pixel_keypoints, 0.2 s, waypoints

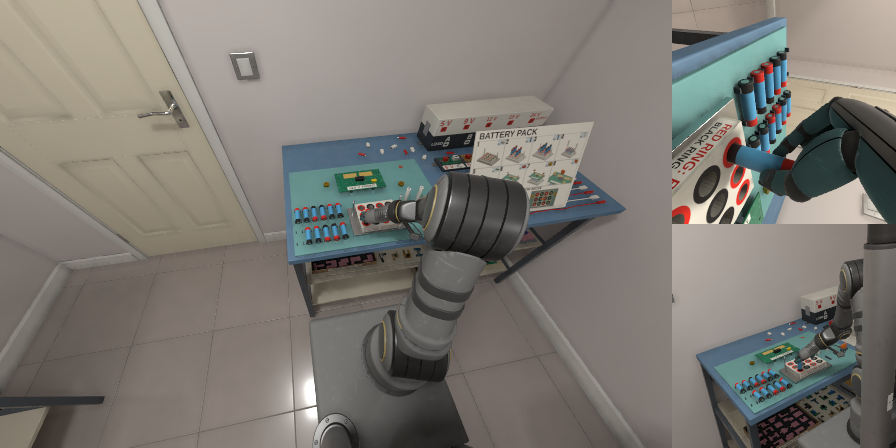R 104 -29 730, -13 -13 98, -98 14 -11, 6, tips 13 26 104, 13 52 105, 6 38 53. Base. Camera 652, 0 -61 -79

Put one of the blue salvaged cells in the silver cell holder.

R541496519532490515528490517t501510497i501491497m500500500 B500500500
